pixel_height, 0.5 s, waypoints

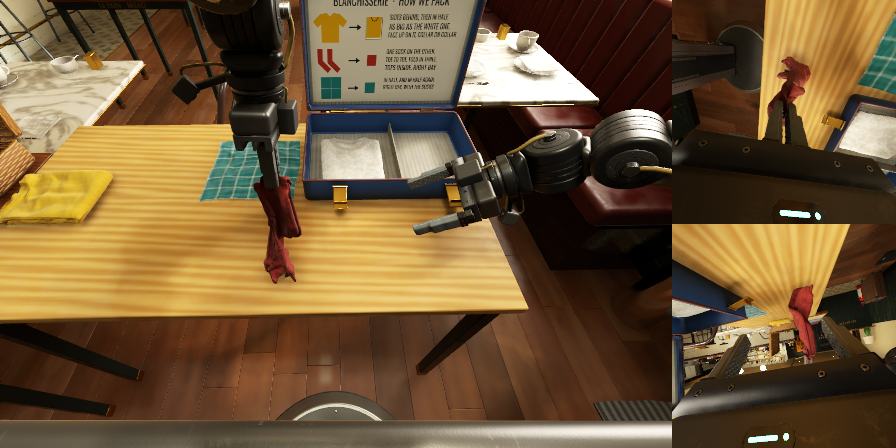R 149 391 350, -85 53 6, -7 0 -100, 100. L -98 305 329, -1 99 -17, 5 17 98, 6. Base. Head 0 52. Camera 558, 0 79 61, 100 0 0

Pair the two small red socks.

R417204167 L238191170495432499499 B500500500
